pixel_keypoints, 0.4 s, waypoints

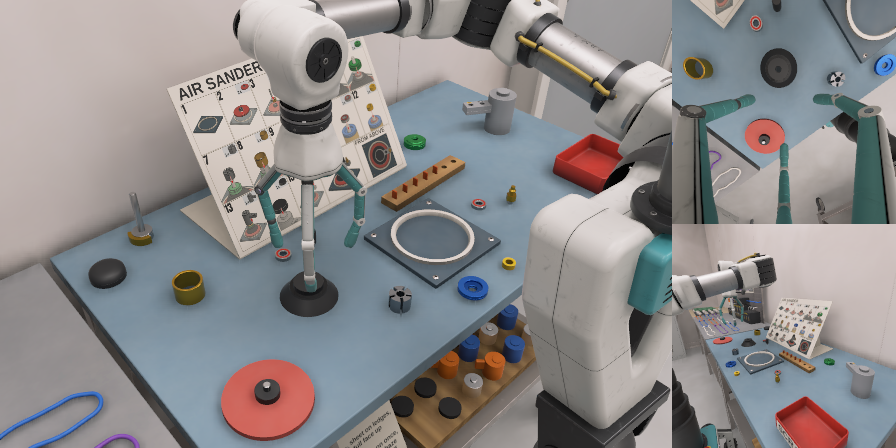R -32 41 848, 1 78 62, 86 31 -40, 100, tips 0 -56 200, 49 28 200, -50 29 200. Base. Camera 705, -1 -78 -62

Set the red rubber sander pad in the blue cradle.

R430556432406654417470666460t500520500i483490500m516490500 B500500500
